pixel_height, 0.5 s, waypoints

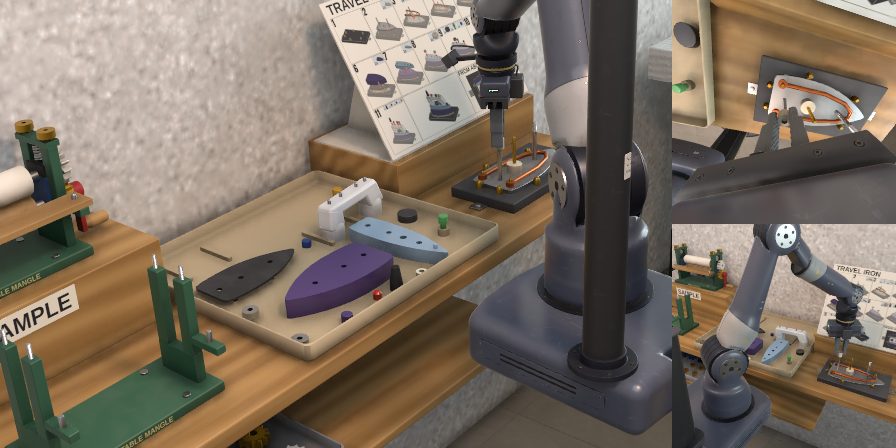R 227 740 1829, 0 100 0, 21 0 98, 17. Base. Camera 850, -3 44 90, 100 8 0

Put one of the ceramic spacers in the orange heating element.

R498142100500500500495 B500500500
